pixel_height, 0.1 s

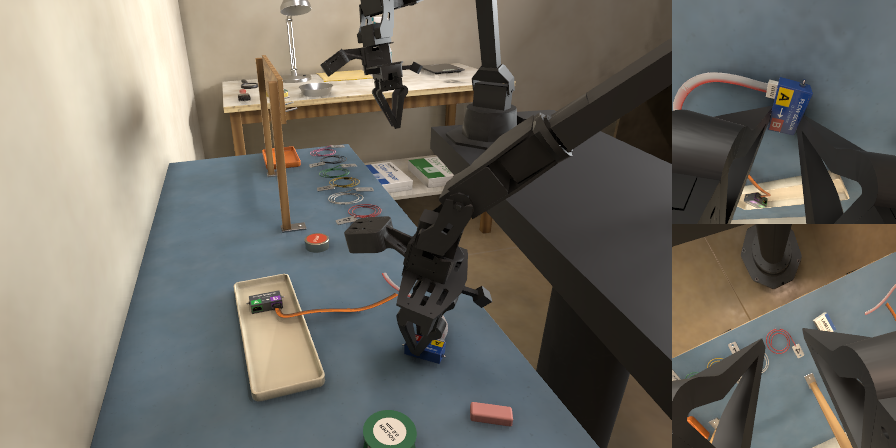R 96 234 880, 14 98 -15, 5 -16 -99, 37. L 85 399 466, -18 98 9, -44 0 -90, 24. Camera 418, -2 45 89, 100 4 0

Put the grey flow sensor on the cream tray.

R392120184500500500500 L417343018501485500490
